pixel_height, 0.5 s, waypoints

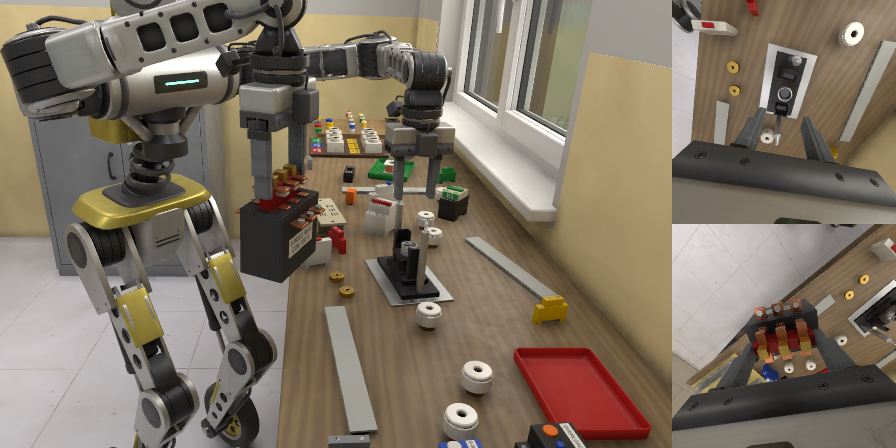R -63 214 649, 0 100 0, 38 0 93, 80. L 150 318 909, 0 100 0, 98 0 21, 50. Base. Camera 502, 1 39 92, 100 -3 0

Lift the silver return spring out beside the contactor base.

R280176289500500500490 L408245074500500500500 B500500500
